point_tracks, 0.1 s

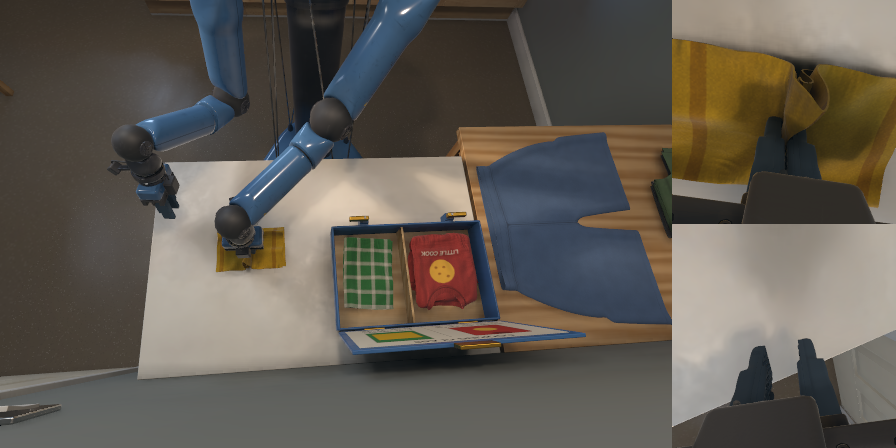R -431 -38 887, -5 58 81, 0 81 -58, 24. L -239 68 945, -8 32 95, -99 4 -9, 6. Base. Camera 947, 7 -31 -95
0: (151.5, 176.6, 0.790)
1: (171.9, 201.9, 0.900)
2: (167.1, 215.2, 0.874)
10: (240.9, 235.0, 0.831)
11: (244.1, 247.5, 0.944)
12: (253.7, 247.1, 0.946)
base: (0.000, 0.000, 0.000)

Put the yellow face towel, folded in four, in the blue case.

0: (151.5, 176.9, 0.790)
1: (171.9, 202.1, 0.900)
2: (167.1, 215.4, 0.874)
10: (241.4, 235.2, 0.834)
11: (245.1, 247.6, 0.946)
12: (253.7, 247.2, 0.948)
